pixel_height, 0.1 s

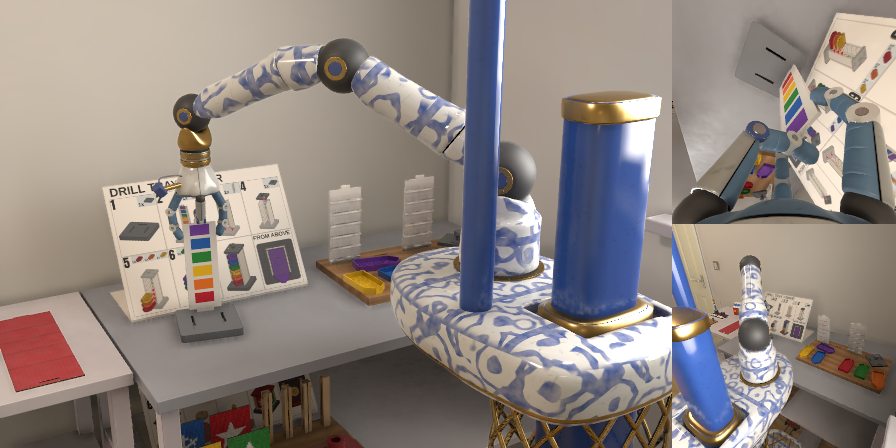R -285 492 1541, -1 100 6, -28 -6 96, 61, tips 0 28 103, 39 19 148, -39 19 148. Base. Camera 688, 0 29 96, 100 2 0

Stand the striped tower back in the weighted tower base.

R200237187499500500485t500500500i486497498m515498498 B500500500
